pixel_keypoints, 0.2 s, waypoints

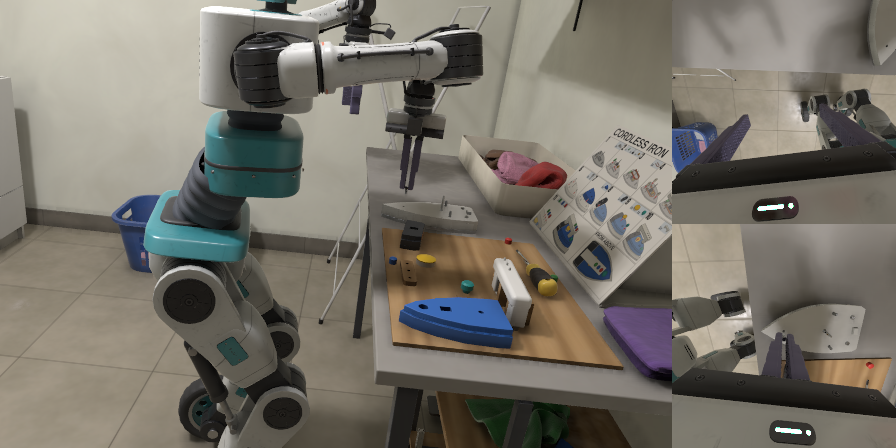R 166 -95 1295, -10 93 36, 97 16 -17, 8. L 39 -326 1515, -10 93 36, 14 37 -92, 128. Base. Camera 451, 10 -93 -36

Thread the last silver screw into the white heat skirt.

R577364500565438500573440501 L518254500 B500500500
